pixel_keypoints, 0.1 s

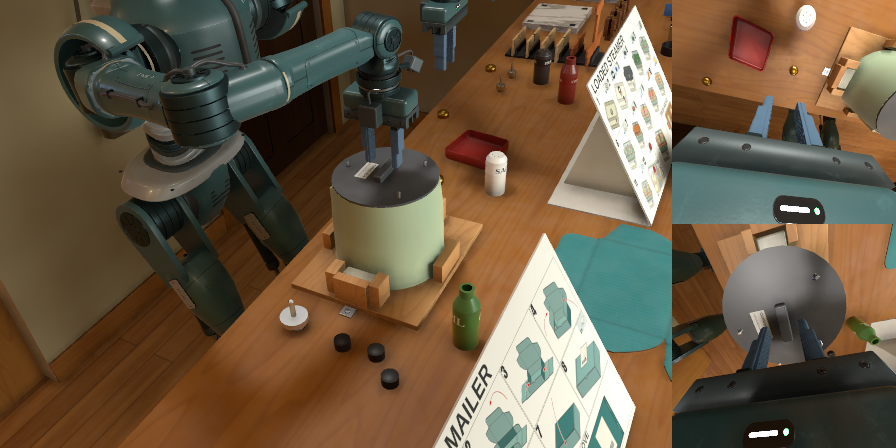R 80 -113 1059, 10 79 60, 86 24 -45, 38. L 212 -321 1239, 9 79 61, -50 56 -66, 30. Base. Camera 761, -10 -80 -60

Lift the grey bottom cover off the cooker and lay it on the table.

R543309507534402506561411508
